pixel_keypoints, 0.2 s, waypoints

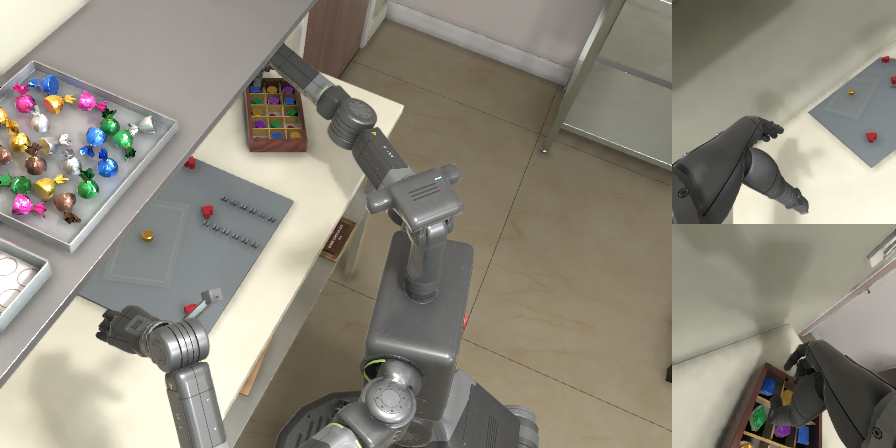R -217 -400 2123, -13 62 77, -6 -78 62, 26, tips 18 19 115, 15 78 119, 7 43 74, -10 40 66, -22 39 59. L -342 204 1365, -15 46 87, 81 57 -16, 96, tips 15 12 123, 21 -106 124, 4 -106 125, -13 -107 122, -28 -104 102. Base. Camera 1495, 13 -62 -77

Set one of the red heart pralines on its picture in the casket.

R423230500421297494421266505t499470509i500524506m500500500r500500499l500500500 L302634500332699500282642500 B500500500
